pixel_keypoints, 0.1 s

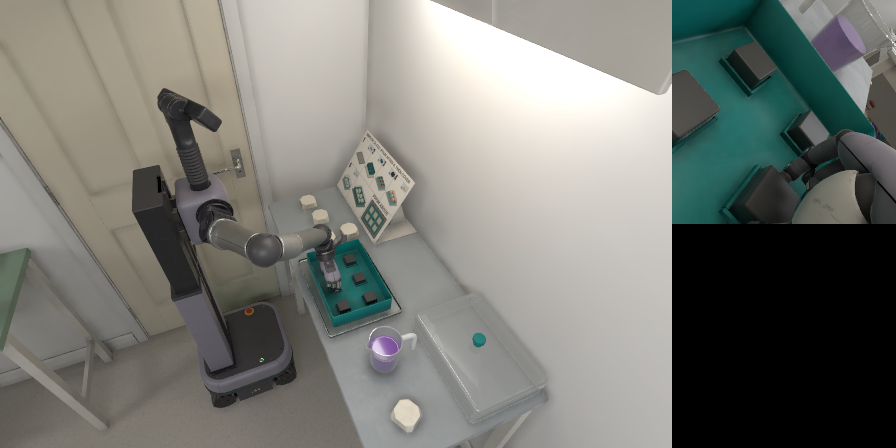R -5 215 1341, 0 66 75, 33 71 -62, 21, tips 13 16 104, 13 62 105, 6 38 53, -8 36 46. Base. Camera 1099, -3 -73 -68

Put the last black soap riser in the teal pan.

R497560500496585497498594503t501500500i500501500m500500500r500500500 B500500500
